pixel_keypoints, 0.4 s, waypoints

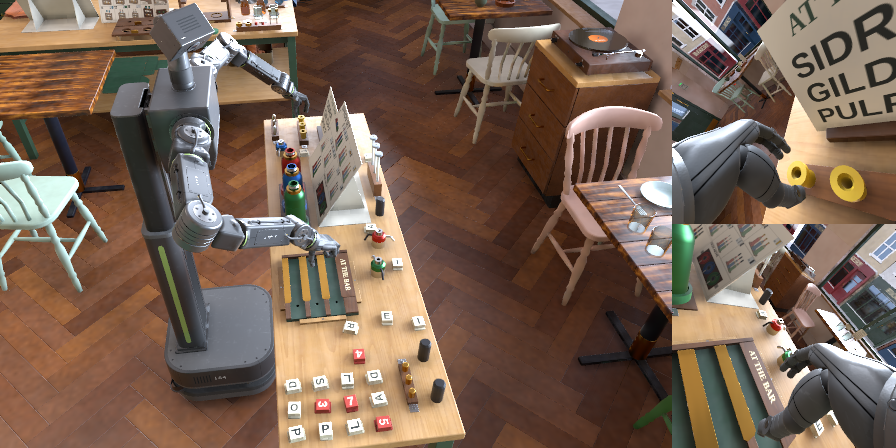R -40 103 1638, 1 75 67, 80 -41 44, 62, tips 13 2 105, 20 77 105, 5 77 105, -8 34 55, -18 33 50. L -154 -493 2419, 0 75 66, -66 50 -56, 42, tips 13 -12 105, 20 -66 106, 5 -66 106, -8 -34 55, -18 -33 50. Base. Camera 1312, -1 -75 -66

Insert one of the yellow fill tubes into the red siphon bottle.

R485505500474559499498540501t500500500i500500500m500500500r500500499l500500500 L463302506461341507468335504t500495500i500506500m500505500r500500500l500500499 B500500500
